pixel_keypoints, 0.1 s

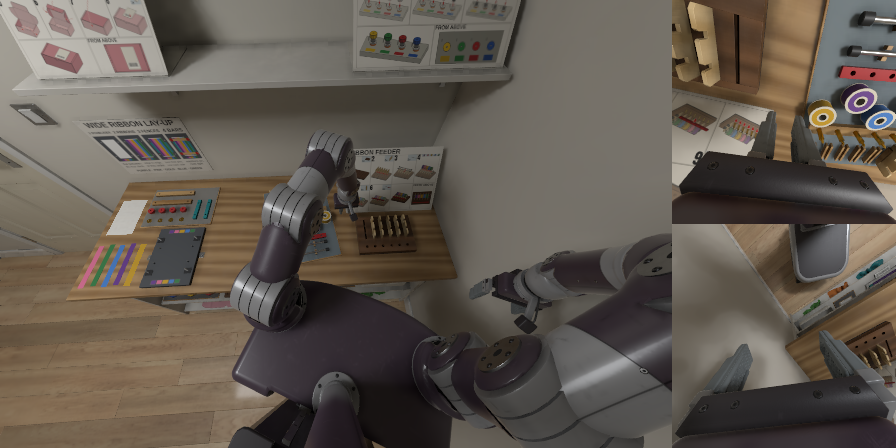R 418 202 591, 0 51 86, -93 -31 18, 94. L 38 -60 966, -2 33 94, -99 9 -5, 24. Base. Head 21 59. Camera 919, 0 -51 -86

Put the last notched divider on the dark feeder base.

R689594500679625500634601500 L496453510491474508501472508 B500500500
